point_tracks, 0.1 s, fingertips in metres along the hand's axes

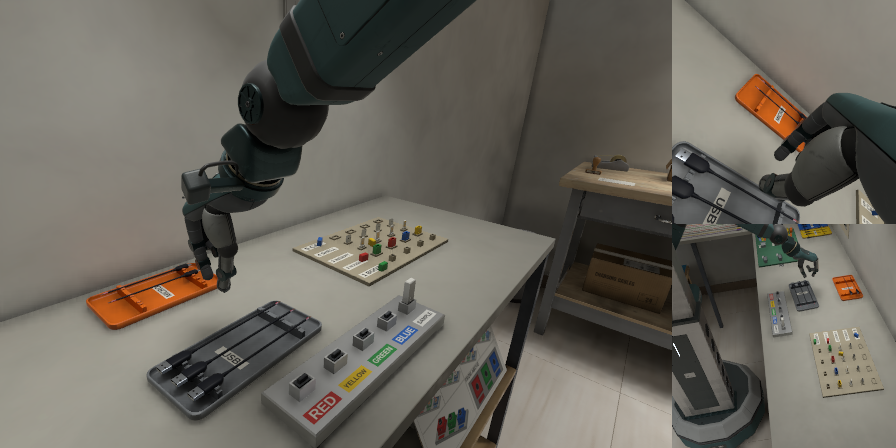R -148 62 461, -5 94 35, -73 -27 63, 10, tips 15 29 125, 16 64 126, 7 43 74. Base. Camera 328, 5 -94 -35
0: (207.3, 177.5, 0.419)
1: (220.8, 278.1, 0.452)
2: (207.7, 269.3, 0.470)
3 thumb: (0.015, 0.029, 0.125)
4 index: (0.016, 0.064, 0.126)
5 middle: (0.007, 0.043, 0.074)
base: (0.000, 0.000, 0.000)

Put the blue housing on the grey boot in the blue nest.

0: (208.6, 177.3, 0.421)
1: (221.7, 277.8, 0.453)
2: (208.6, 269.0, 0.472)
3 thumb: (0.015, 0.028, 0.125)
4 index: (0.015, 0.065, 0.126)
5 middle: (0.006, 0.043, 0.074)
base: (-0.025, 0.000, -0.001)
